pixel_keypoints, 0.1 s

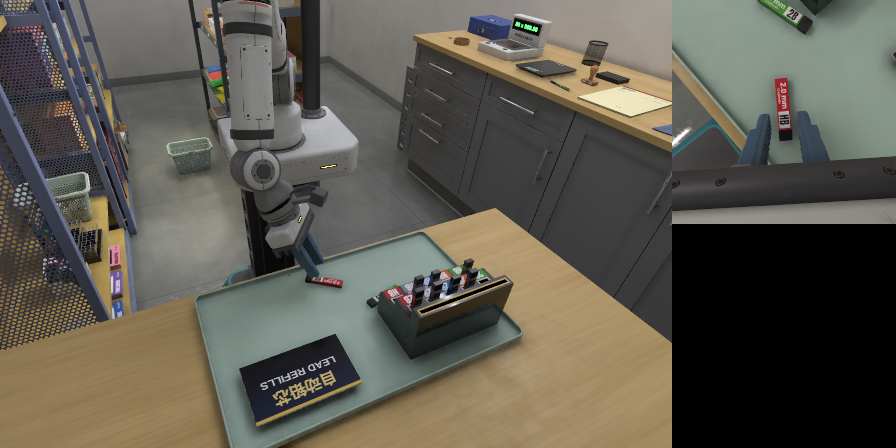R -41 79 795, 42 77 48, -21 60 -77, 26. Base. Camera 1460, 2 -79 -61

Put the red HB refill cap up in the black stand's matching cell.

R448490502481550502475574502
